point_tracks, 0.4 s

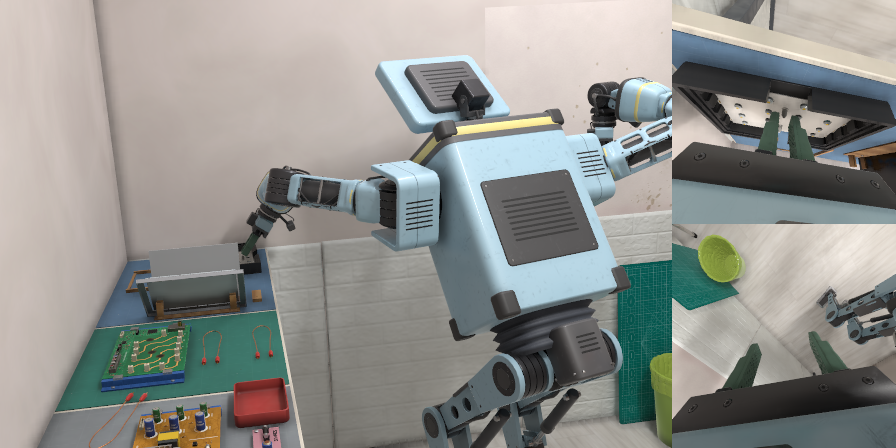R 761 -158 2052, 6 97 24, -33 24 -91, 67. L -275 81 2194, -53 84 13, 13 23 -96, 15. Base. Camera 1411, -6 -97 -24
0: (603.1, 125.4, 2.023)
1: (601.9, 165.0, 2.091)
2: (602.1, 170.3, 2.012)
10: (265.1, 216.5, 2.179)
11: (244.9, 251.1, 2.177)
12: (244.8, 248.1, 2.211)
base: (0.000, 0.000, 0.000)

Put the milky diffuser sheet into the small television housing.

0: (603.3, 125.4, 2.023)
1: (602.0, 165.0, 2.091)
2: (602.2, 170.3, 2.012)
10: (257.0, 204.7, 2.136)
11: (235.7, 239.4, 2.140)
12: (238.7, 237.5, 2.175)
